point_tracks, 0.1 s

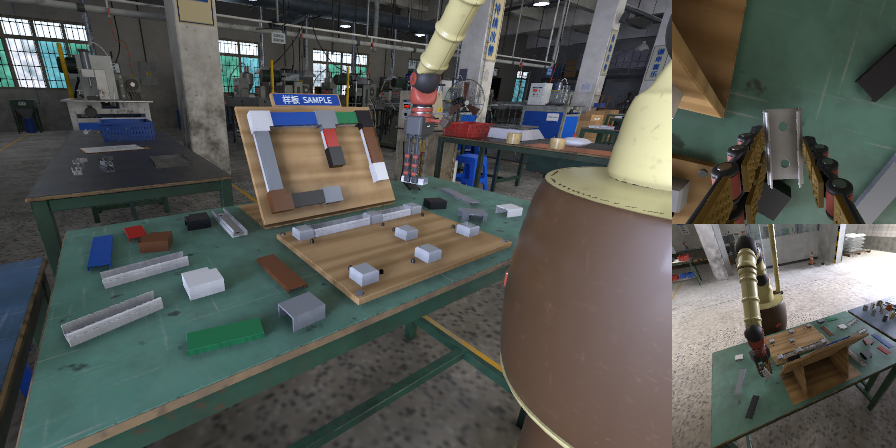R 250 -156 1058, -2 93 36, 64 -26 72, 35. Base. Camera 307, 2 -93 -36
0: (418.2, 134.8, 1.014)
1: (409.8, 175.1, 1.038)
2: (417.9, 172.4, 1.078)
base: (0.000, 0.000, 0.000)

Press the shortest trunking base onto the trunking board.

0: (426.6, 134.0, 0.969)
1: (420.2, 175.2, 1.005)
2: (423.4, 174.2, 1.019)
